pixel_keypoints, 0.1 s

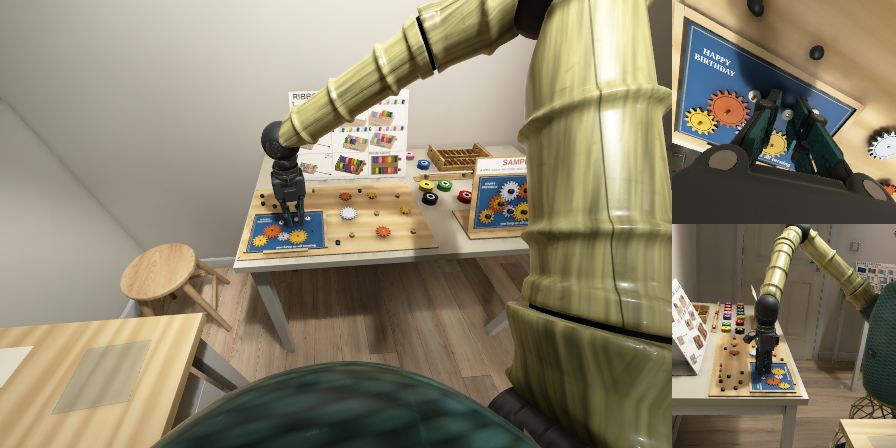R -123 -21 686, 1 72 70, 97 -18 18, 18. Camera 1300, 0 -71 -70

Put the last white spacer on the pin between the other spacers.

R452439505
